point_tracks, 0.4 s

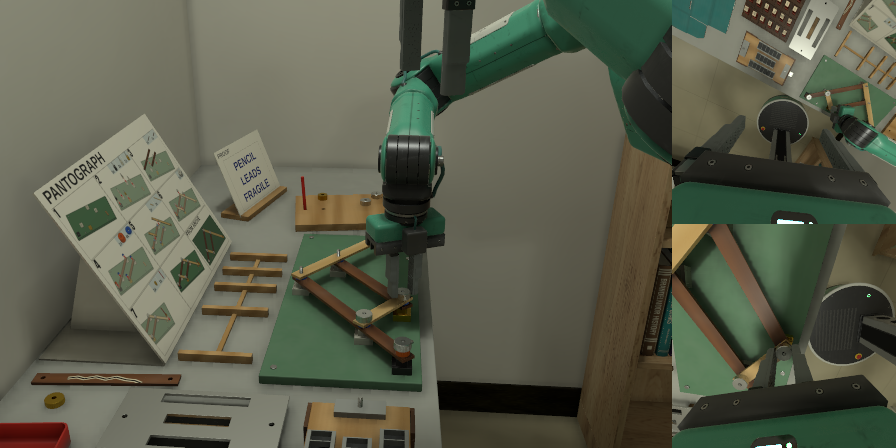R 104 98 1055, 0 91 40, 95 -13 28, 23. L 91 -150 654, 1 92 40, -21 -39 90, 110. Base. Camera 1361, 0 -92 -40
0: (404.8, 215.3, 1.006)
1: (389.2, 288.1, 1.049)
2: (414.5, 284.0, 1.061)
10: (435.4, -67.1, 0.606)
11: (408.0, 56.8, 0.712)
12: (454.0, 81.4, 0.595)
base: (0.000, 0.000, 0.000)

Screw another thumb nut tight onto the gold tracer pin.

0: (404.9, 215.8, 1.007)
1: (391.0, 284.1, 1.062)
2: (413.0, 289.1, 1.048)
10: (435.2, -67.0, 0.606)
11: (407.8, 56.8, 0.712)
12: (453.8, 81.4, 0.596)
